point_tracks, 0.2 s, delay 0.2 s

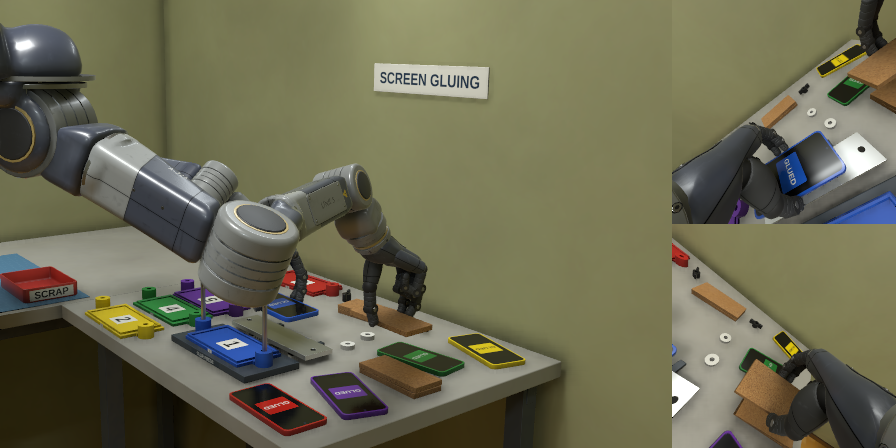R 84 139 1295, -1 98 21, 77 -12 63, 52, tips 15 14 124, 24 80 125, 7 80 125, -10 43 56, -22 42 51. L -100 130 1448, 2 98 19, -77 14 -62, 66, tips 14 -6 125, 24 -86 125, 7 -86 125, -10 -42 56, -22 -41 51. Base. Camera 500, 2 -98 -20
0: (391.0, 237.1, 1.270)
1: (372.0, 316.7, 1.273)
2: (405.4, 307.9, 1.318)
3: (0.015, 0.014, 0.124)
4: (0.024, 0.080, 0.125)
5: (0.007, 0.080, 0.125)
6: (-0.010, 0.043, 0.056)
7: (-0.022, 0.042, 0.051)
10: (274.9, 230.3, 1.425)
11: (256.9, 302.7, 1.422)
12: (297.0, 293.1, 1.475)
13: (0.014, -0.006, 0.125)
14: (0.024, -0.086, 0.125)
15: (0.007, -0.086, 0.125)
16: (-0.010, -0.042, 0.056)
17: (-0.022, -0.041, 0.051)
base: (0.000, 0.000, 0.000)

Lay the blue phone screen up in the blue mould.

0: (369.2, 218.3, 1.293)
1: (353.7, 295.6, 1.301)
2: (380.9, 289.4, 1.336)
3: (0.016, 0.026, 0.123)
4: (0.023, 0.075, 0.125)
5: (0.006, 0.074, 0.124)
6: (-0.011, 0.043, 0.055)
7: (-0.021, 0.041, 0.051)
10: (247.9, 244.2, 1.375)
11: (232.5, 318.4, 1.375)
12: (268.0, 310.1, 1.419)
13: (0.015, -0.017, 0.125)
14: (0.023, -0.079, 0.125)
15: (0.006, -0.082, 0.124)
17: (-0.021, -0.042, 0.051)
